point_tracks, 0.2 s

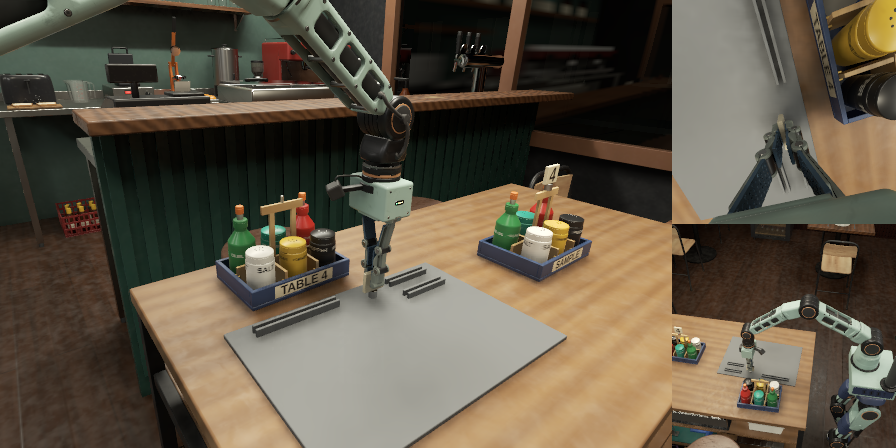R 69 92 747, -3 93 37, -58 -32 75, 7. Base. Camera 416, 2 -93 -37
0: (377.6, 211.7, 0.702)
1: (378.0, 276.9, 0.737)
2: (368.5, 270.9, 0.757)
base: (0.000, 0.000, 0.000)

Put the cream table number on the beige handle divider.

0: (377.8, 207.3, 0.699)
1: (377.1, 272.2, 0.736)
2: (369.9, 267.7, 0.751)
